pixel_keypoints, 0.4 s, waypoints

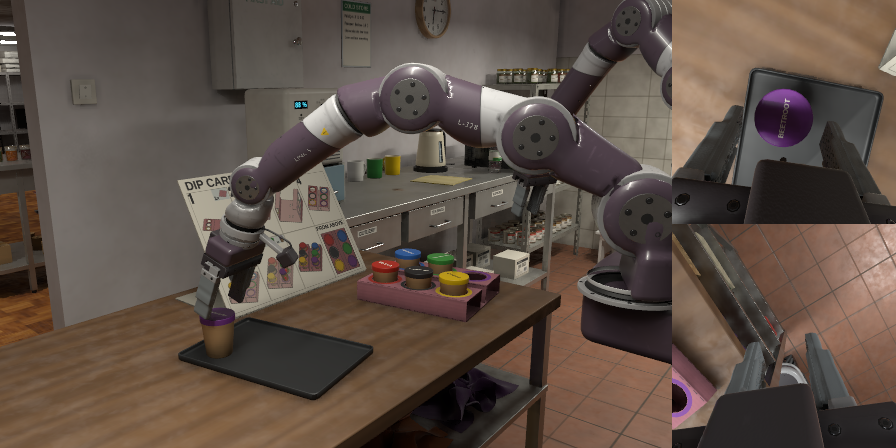R 451 -36 1415, -12 87 48, 89 -12 44, 40. L -192 128 991, -32 86 39, 50 -20 84, 74. Base. Camera 447, -1 -97 -23

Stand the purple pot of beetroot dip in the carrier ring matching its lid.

R701407500 L397547513397623512360651513 B500500500
